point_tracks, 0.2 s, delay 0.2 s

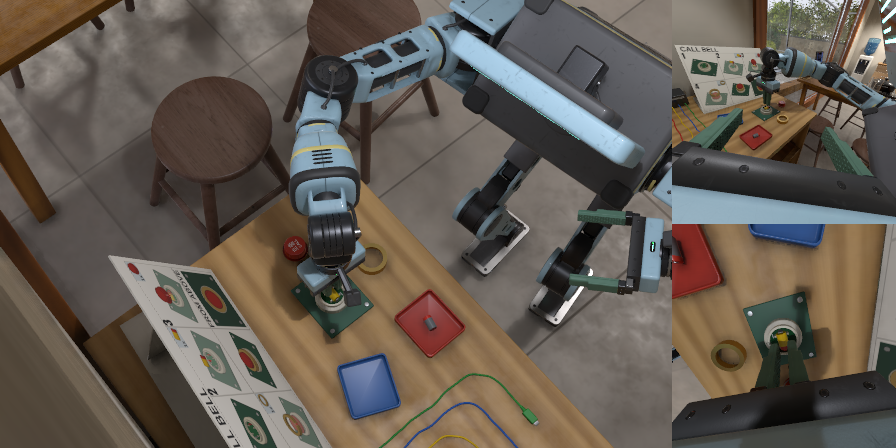R -8 110 1739, 0 44 90, -79 54 -27, 12. L 389 37 1559, -96 -10 27, 24 -83 51, 110. Base. Camera 2481, -1 -43 -90
0: (330.4, 257.0, 1.632)
1: (337.5, 279.9, 1.744)
2: (323.2, 290.0, 1.735)
10: (659.5, 255.1, 1.527)
11: (584.7, 212.7, 1.592)
12: (575.8, 281.7, 1.526)
base: (0.000, 0.000, 0.000)

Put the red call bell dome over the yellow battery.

0: (318.9, 213.3, 1.654)
1: (329.1, 257.0, 1.751)
2: (292.7, 256.4, 1.741)
10: (659.6, 254.6, 1.527)
11: (584.7, 212.3, 1.592)
12: (575.9, 281.2, 1.526)
